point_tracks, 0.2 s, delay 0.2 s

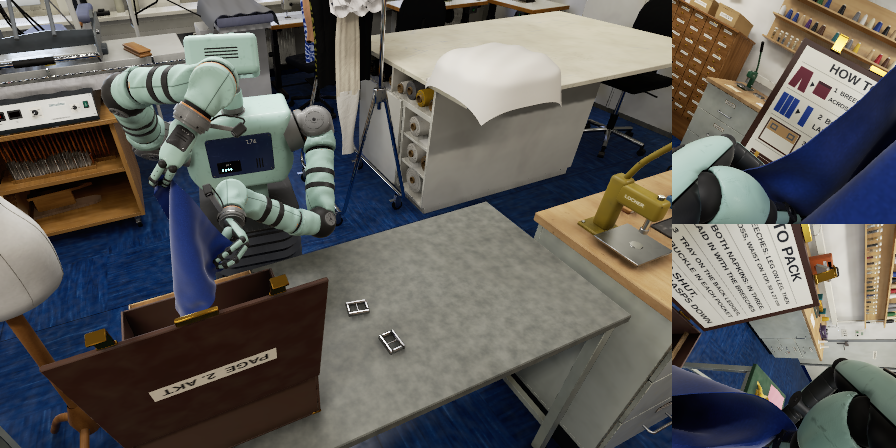R -314 -74 772, -57 60 57, -14 61 -78, 0, tips 7 37 103, 17 35 103, 3 42 107. L -252 80 913, -45 72 -52, -88 -28 38, 0, tips 10 -38 104, 18 -39 104, 3 -42 105. Base. Camera 935, -2 -80 -61
0: (185.3, 134.5, 0.704)
1: (163.4, 179.3, 0.780)
2: (158.4, 185.2, 0.765)
3: (0.007, 0.037, 0.103)
4: (0.017, 0.035, 0.103)
5: (0.003, 0.042, 0.107)
10: (248.2, 219.8, 0.975)
11: (213.1, 258.9, 0.917)
12: (220.4, 261.9, 0.909)
13: (0.010, -0.038, 0.104)
14: (0.018, -0.039, 0.104)
15: (0.003, -0.042, 0.105)
base: (0.000, 0.000, 0.000)

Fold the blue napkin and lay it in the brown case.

0: (185.3, 134.5, 0.704)
1: (163.4, 179.2, 0.780)
2: (158.3, 185.1, 0.765)
3: (0.019, 0.073, 0.081)
4: (0.013, 0.015, 0.090)
5: (0.005, 0.025, 0.096)
10: (248.2, 219.7, 0.975)
11: (213.1, 258.9, 0.917)
12: (220.4, 261.8, 0.909)
13: (0.019, -0.076, 0.081)
14: (0.014, -0.015, 0.089)
15: (0.004, -0.028, 0.097)
